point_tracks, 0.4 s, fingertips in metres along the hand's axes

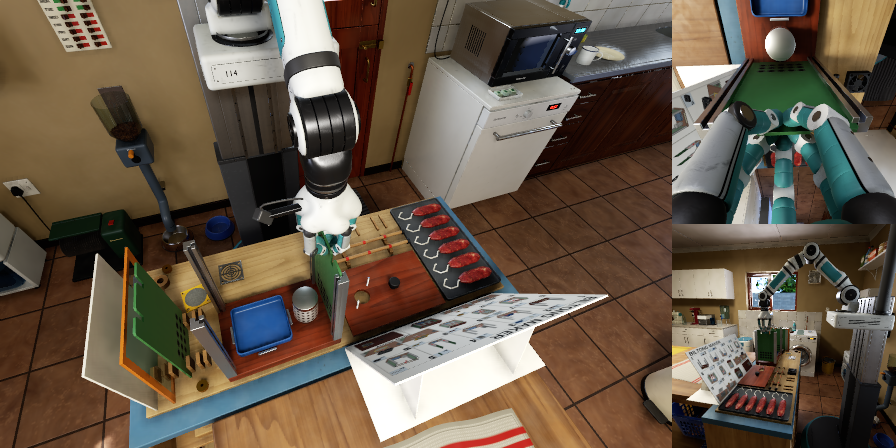R -13 34 581, 1 61 80, 57 -66 50, 3, tips 0 -14 145, 12 -6 146, 5 6 149, -5 6 147, -8 -3 147. Base. Camera 757, 4 -65 -76
0: (325.9, 197.5, 0.485)
1: (324.0, 246.6, 0.575)
2: (331.5, 237.8, 0.586)
3 thumb: (0.000, -0.014, 0.145)
4 index: (0.012, -0.006, 0.146)
5 middle: (0.005, 0.006, 0.149)
6 ring: (-0.005, 0.006, 0.147)
7 little: (-0.008, -0.003, 0.147)
base: (0.000, 0.000, 0.000)

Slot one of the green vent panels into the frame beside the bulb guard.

0: (325.6, 202.3, 0.494)
1: (320.6, 254.1, 0.578)
2: (334.4, 237.6, 0.600)
3 thumb: (-0.001, 0.000, 0.137)
4 index: (-0.006, 0.010, 0.132)
5 middle: (-0.015, -0.023, 0.119)
6 ring: (0.012, -0.016, 0.125)
7 little: (0.022, 0.003, 0.121)
